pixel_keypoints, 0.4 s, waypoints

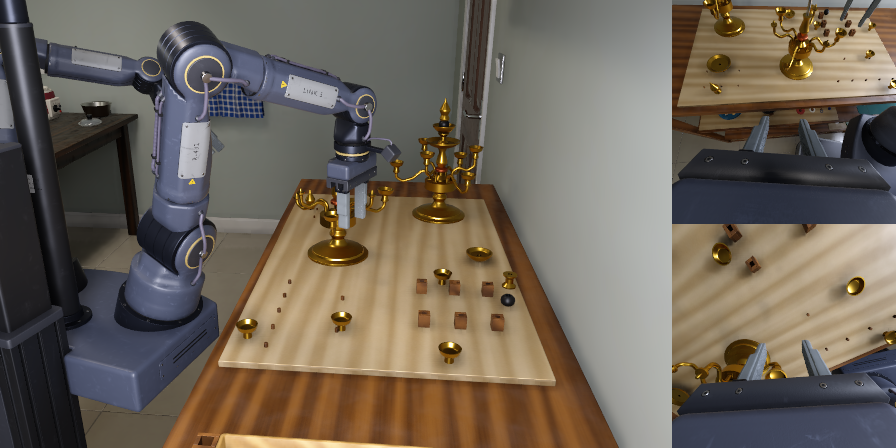R 32 -14 1190, 1 92 39, -53 33 -78, 50. L -289 -178 1434, 66 74 11, -25 35 -90, 42. Base. Camera 581, 0 -93 -36

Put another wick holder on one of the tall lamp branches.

R526453443540534445510554443 L343328500 B500500500
